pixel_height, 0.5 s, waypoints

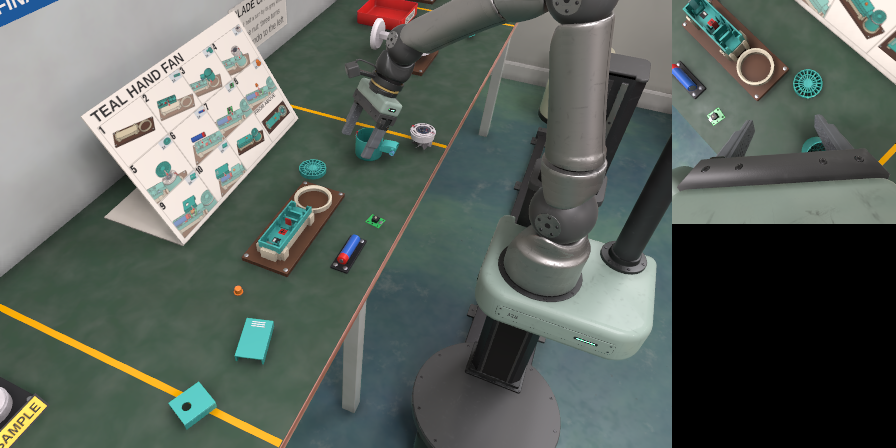R 49 681 975, -40 90 -18, -41 0 91, 87. Base. Camera 775, 0 69 72, 100 0 0

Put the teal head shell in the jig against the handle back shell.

R377124082501532498500 B500500500
